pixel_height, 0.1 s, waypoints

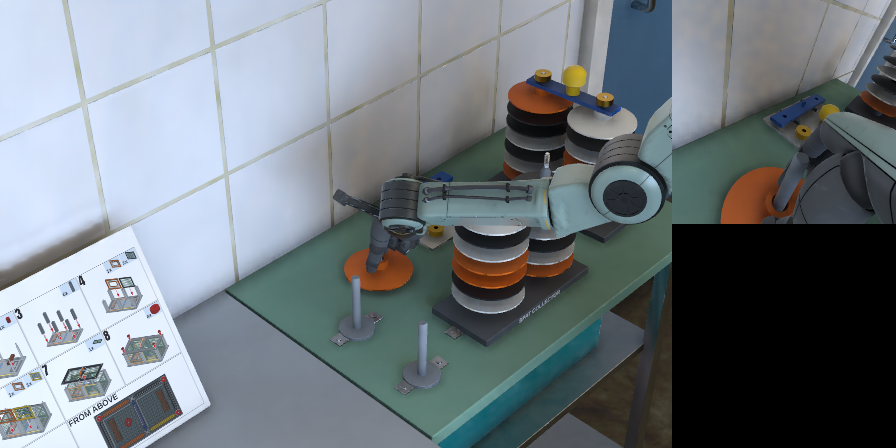R 41 1175 1518, -29 95 13, 41 0 91, 19, tips 20 29 148, 20 82 150, 8 53 89, -13 48 80. Base. Camera 1213, -2 59 81, 100 3 0

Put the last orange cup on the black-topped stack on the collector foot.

R379255037500499500491t500506500i501491500m499500500r500500500 B500500500
